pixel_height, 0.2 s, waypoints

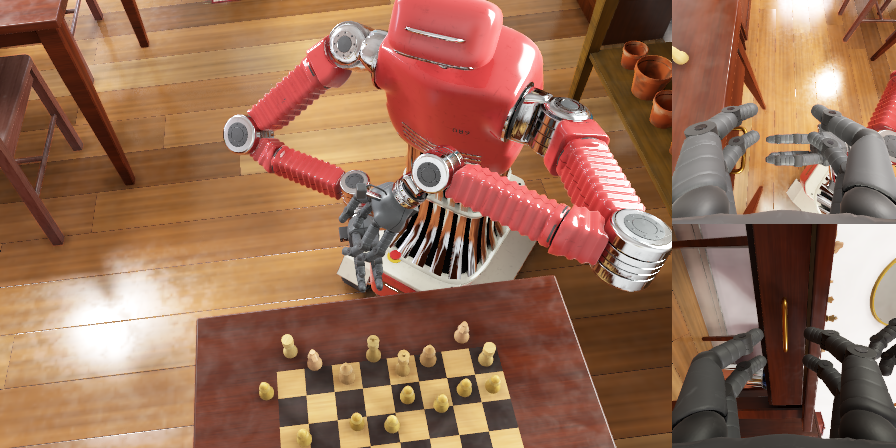R 7 1145 660, 11 0 -99, 0 -100 0, 45, tips 18 -30 147, 18 30 146, -18 30 146, -18 -30 147. L -24 1010 676, -64 77 -5, -8 0 100, 59, tips 18 38 147, 18 -37 146, -18 -38 146, -18 38 146. Camera 1172, -5 82 57, 100 6 0

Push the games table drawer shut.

done
